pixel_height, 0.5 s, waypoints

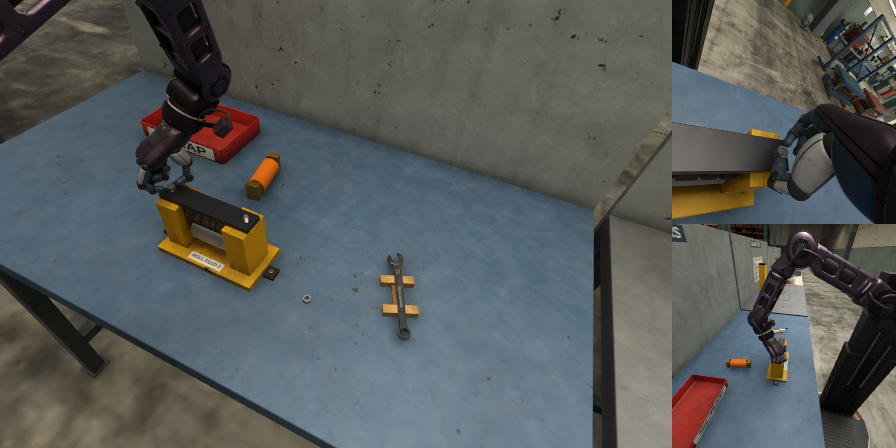R -257 452 497, 0 100 0, -84 1 -54, 8, tips 14 25 90, 15 54 91, 5 36 62, -8 35 54, -18 33 48. Base. Camera 573, 4 72 69, 100 -5 0

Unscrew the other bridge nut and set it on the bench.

R171188122500560500494t500502500i500494500m500501500r500500501l501499501 B500500500
